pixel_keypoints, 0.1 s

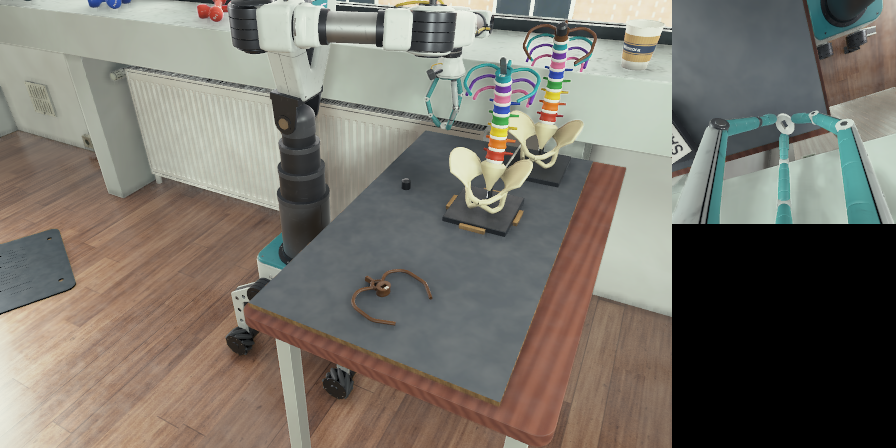R 326 -298 1577, 5 82 57, -20 -55 81, 27, tips 0 -19 200, 17 10 199, -18 10 199. Base. Camera 1451, -4 -83 -55

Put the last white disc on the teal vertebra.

R614271454614335463608328455t500503499i496499499m504498499 B500500500
